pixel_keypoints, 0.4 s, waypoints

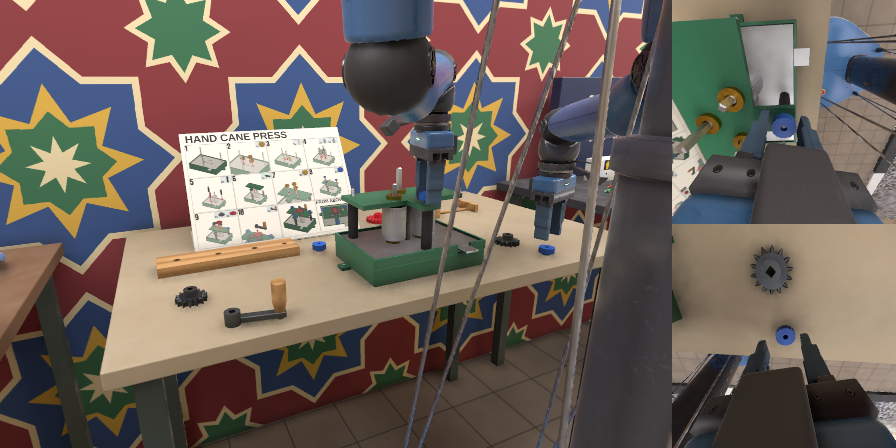R 463 16 899, 2 96 28, 78 -19 59, 46. L 177 -55 792, 2 96 29, 17 28 -94, 42. Base. Camera 337, -2 -96 -29

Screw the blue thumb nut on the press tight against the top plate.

R716428500 L594361500606458517576454482 B500500500
